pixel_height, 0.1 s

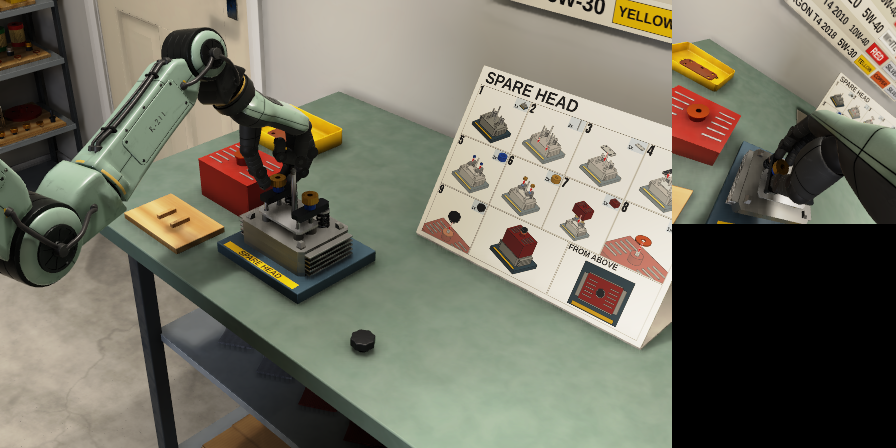R -96 645 1180, 1 100 0, 86 0 50, 23, tips 19 36 148, 31 78 150, 8 78 149, -13 50 69. Base. Camera 785, 0 53 85, 100 0 0

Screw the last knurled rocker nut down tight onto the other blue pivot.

R276175139500465501504t500497500i500502500m500502500r500499503 B500500500
